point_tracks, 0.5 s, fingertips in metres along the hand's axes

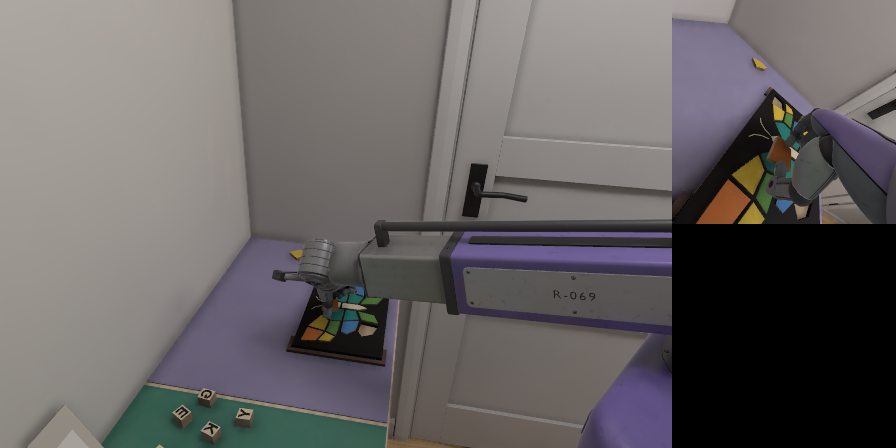R -7 180 952, 5 85 52, 24 -51 83, 8, tips 17 27 104, 17 68 105, 7 32 71, -8 28 65, -17 31 57. Base. Camera 650, 2 -88 -47
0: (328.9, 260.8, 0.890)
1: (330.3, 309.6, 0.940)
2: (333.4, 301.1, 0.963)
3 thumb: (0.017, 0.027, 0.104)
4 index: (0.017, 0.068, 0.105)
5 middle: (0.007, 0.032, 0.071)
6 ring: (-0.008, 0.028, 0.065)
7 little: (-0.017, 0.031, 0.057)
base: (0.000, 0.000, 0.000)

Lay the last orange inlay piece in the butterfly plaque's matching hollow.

0: (326.8, 232.6, 1.001)
1: (332.1, 274.8, 1.061)
2: (333.1, 269.4, 1.077)
3 thumb: (0.018, 0.033, 0.102)
4 index: (0.019, 0.062, 0.102)
5 middle: (0.007, 0.032, 0.072)
7 little: (-0.016, 0.031, 0.058)
